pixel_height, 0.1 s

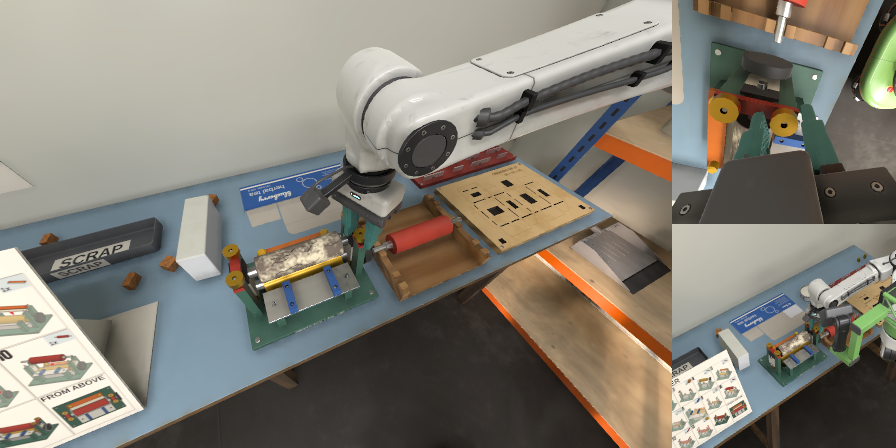R 44 316 244, 0 100 0, 74 -1 -67, 34. Base. Head -25 50. Camera 478, 0 76 64, 100 0 0

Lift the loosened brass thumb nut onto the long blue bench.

R360233162500510500466 B500500500
